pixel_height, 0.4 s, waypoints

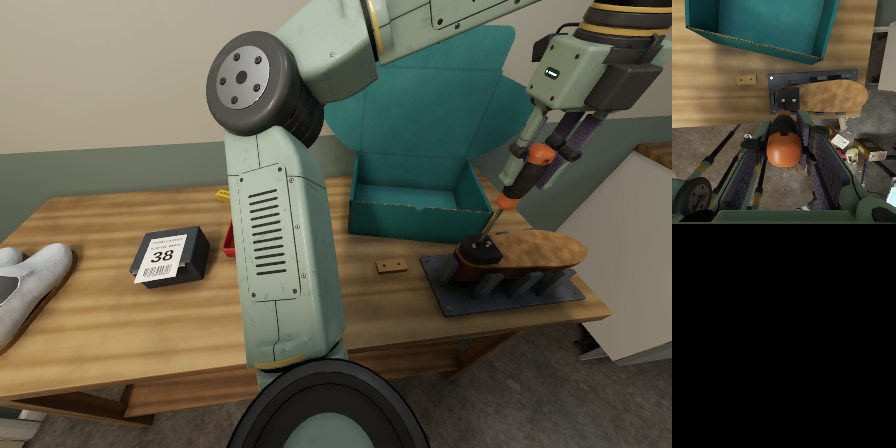R 263 190 285, 2 100 2, 100 -2 7, 31. Base. Head -4 46. Camera 499, 0 72 69, 100 0 0

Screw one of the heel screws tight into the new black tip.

R525169309500467499491 B500500500 E499499
